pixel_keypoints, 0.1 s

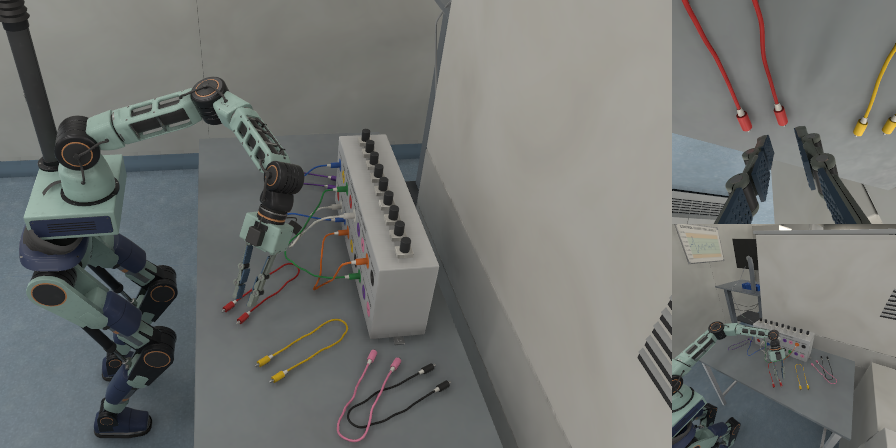R -202 157 1416, -32 92 24, 83 39 -39, 29. Base. Camera 1972, 5 -77 -64

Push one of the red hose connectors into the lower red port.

R426541507402605507418619506
